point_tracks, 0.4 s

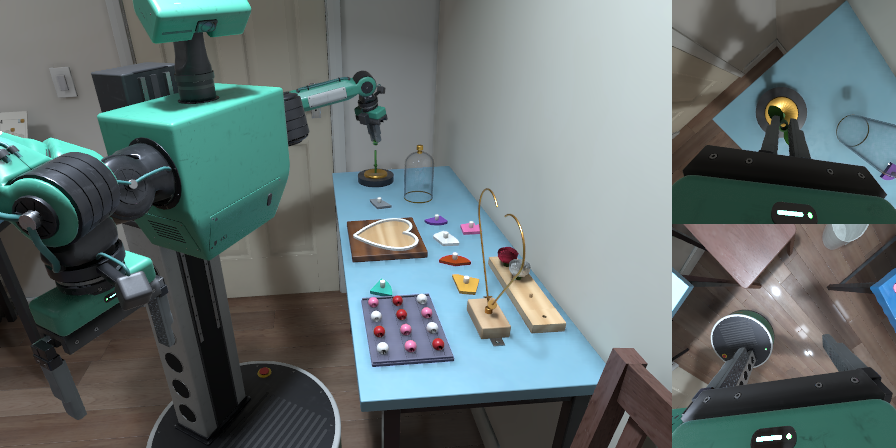R -239 162 523, 5 89 45, -49 42 -76, 110. L 144 -311 1681, 24 77 60, 68 31 -67, 14. Base. Camera 654, -5 -89 -45
0: (92.4, 277.4, 0.468)
1: (167.0, 332.2, 0.573)
2: (68.9, 408.2, 0.473)
10: (368.3, 106.8, 1.610)
11: (378.3, 138.0, 1.670)
12: (371.4, 136.3, 1.692)
base: (0.000, 0.000, 0.000)

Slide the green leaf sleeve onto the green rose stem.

0: (92.4, 277.6, 0.468)
1: (167.0, 332.3, 0.573)
2: (68.9, 408.4, 0.473)
10: (368.3, 111.9, 1.616)
11: (378.0, 142.7, 1.678)
12: (371.7, 141.1, 1.698)
